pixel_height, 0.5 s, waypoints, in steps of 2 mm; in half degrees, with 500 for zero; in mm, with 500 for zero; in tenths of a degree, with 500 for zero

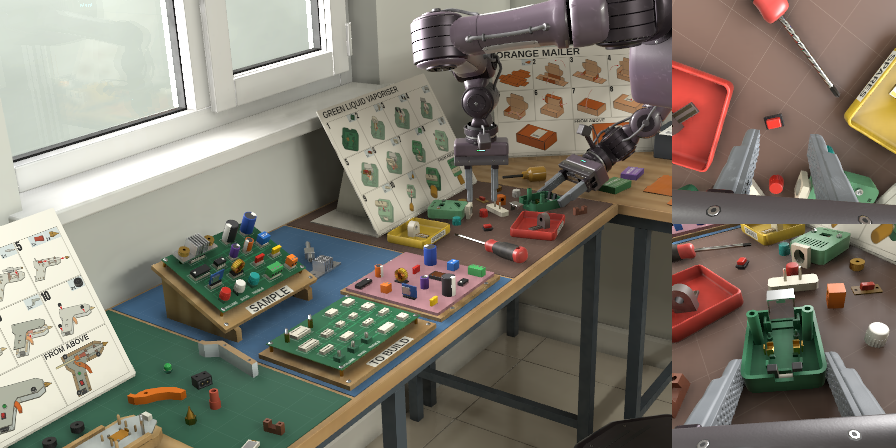R 456 720 1990, -81 45 -38, -42 1 91, 65. L 270 652 1836, 1 100 0, -99 1 16, 39. Base. Camera 1478, -2 36 93, 100 6 0

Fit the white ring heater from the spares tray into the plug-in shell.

R552196379502499500490 L430198412499418500500 B500500500
